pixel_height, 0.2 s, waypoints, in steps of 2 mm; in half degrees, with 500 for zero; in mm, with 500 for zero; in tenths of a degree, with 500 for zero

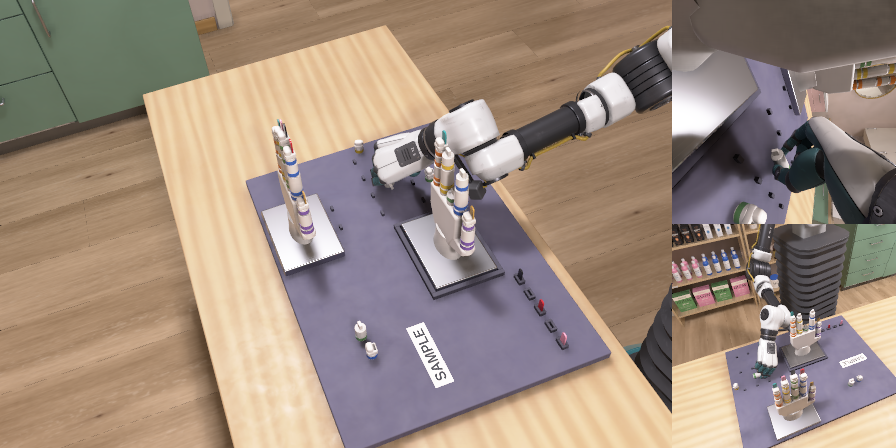R 13 909 881, -22 81 55, -93 -1 -36, 5, tips 15 33 124, 16 63 125, 7 44 67, -10 40 59, -21 39 54. Base. Camera 1783, -7 76 65, 100 9 0

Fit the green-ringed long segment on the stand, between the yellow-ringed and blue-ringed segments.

R387173440499500500495t501513496i502487496m500500498r500501498l500501499 B500500500
